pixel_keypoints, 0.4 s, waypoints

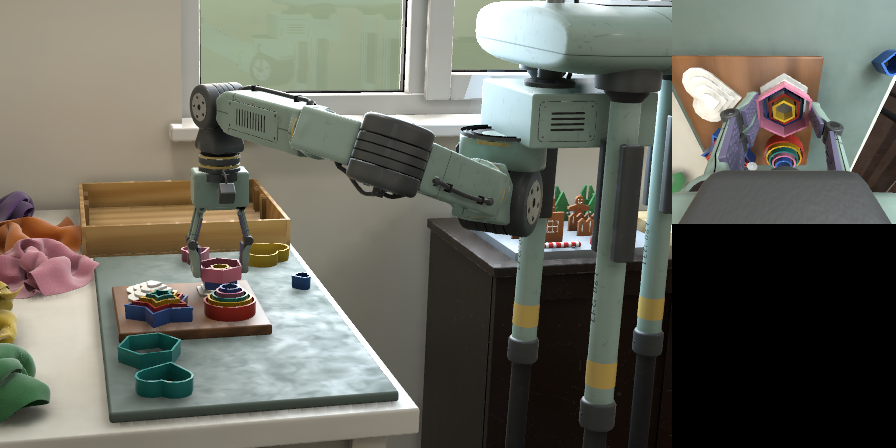R -181 60 1681, -2 97 24, 97 -4 24, 62. Base. Camera 547, 2 -97 -24

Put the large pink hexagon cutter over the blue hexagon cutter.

R384462502360575503408571502
